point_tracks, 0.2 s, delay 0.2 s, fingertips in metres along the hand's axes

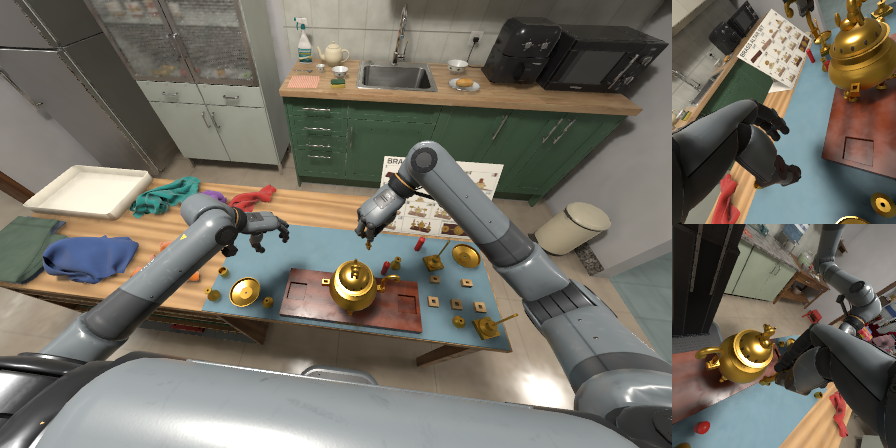R 94 28 585, -6 57 82, -86 38 -33, 0, tips 15 39 124, 24 55 126, 6 56 124, -13 42 57. L -186 55 658, -1 60 80, -79 49 -38, 52, tips 17 -12 123, 27 -81 125, 6 -81 125, -13 -40 66. Base. Camera 772, 0 -60 -80
0: (381.9, 204.2, 0.487)
1: (374.3, 232.1, 0.588)
2: (368.1, 235.1, 0.582)
3 thumb: (0.015, 0.039, 0.124)
4 index: (0.024, 0.055, 0.126)
5 middle: (0.006, 0.056, 0.124)
6 ring: (-0.013, 0.042, 0.057)
10: (261.2, 216.2, 0.563)
11: (260.4, 248.3, 0.645)
12: (282.4, 235.6, 0.672)
13 thumb: (0.017, -0.012, 0.123)
14 index: (0.027, -0.081, 0.125)
15 middle: (0.006, -0.081, 0.125)
16 ring: (-0.013, -0.040, 0.066)
base: (0.000, 0.000, 0.000)

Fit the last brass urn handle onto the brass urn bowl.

0: (340.0, 220.4, 0.462)
1: (336.3, 247.2, 0.562)
2: (332.5, 253.2, 0.550)
3 thumb: (0.019, 0.061, 0.114)
4 index: (0.023, 0.041, 0.120)
5 middle: (0.006, 0.047, 0.120)
6 ring: (-0.013, 0.042, 0.058)
10: (261.0, 216.2, 0.562)
11: (260.2, 248.4, 0.644)
12: (282.3, 235.6, 0.672)
